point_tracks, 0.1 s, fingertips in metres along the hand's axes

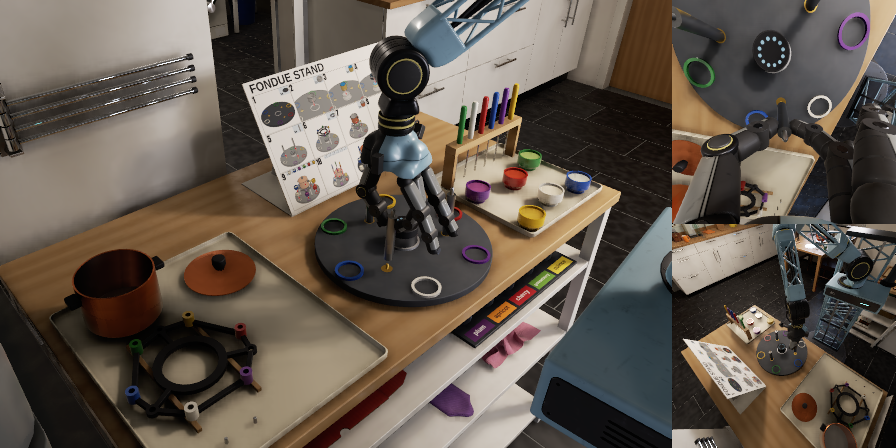R 101 -9 1051, 2 84 55, 82 30 -49, 11, tips 0 -18 175, 30 106 172, 0 16 177, -30 98 175. Camera 727, 0 -82 -57
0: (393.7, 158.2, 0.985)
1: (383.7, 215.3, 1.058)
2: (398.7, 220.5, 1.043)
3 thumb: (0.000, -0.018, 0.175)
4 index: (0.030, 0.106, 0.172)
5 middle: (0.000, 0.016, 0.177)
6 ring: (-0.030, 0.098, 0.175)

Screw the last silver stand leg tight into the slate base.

0: (393.5, 160.8, 0.988)
1: (386.2, 218.6, 1.059)
2: (395.8, 221.9, 1.049)
3 thumb: (0.000, 0.002, 0.166)
4 index: (0.030, 0.108, 0.170)
5 middle: (0.000, -0.016, 0.161)
6 ring: (-0.030, 0.099, 0.175)
